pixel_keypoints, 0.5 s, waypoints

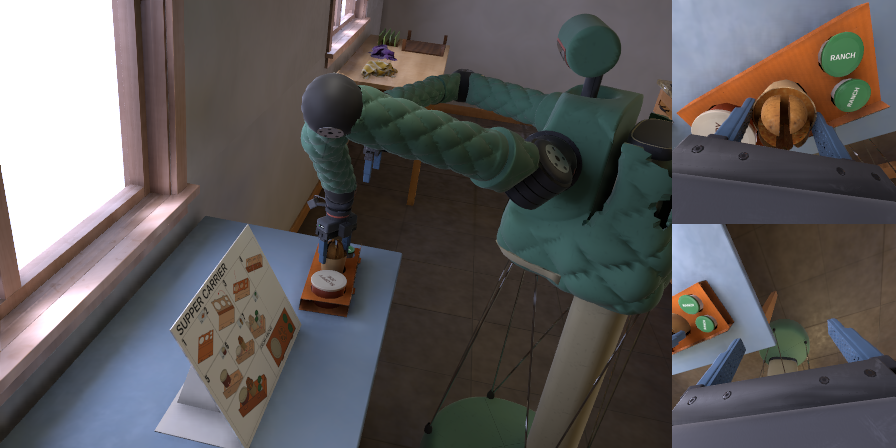R 112 -164 1921, -10 88 47, 30 -42 86, 110. L -6 86 1724, -9 88 47, 74 -26 62, 74. Base. Camera 972, 10 -88 -47

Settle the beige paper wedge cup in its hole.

R540366500 L501488500511536502482552497 B500500500
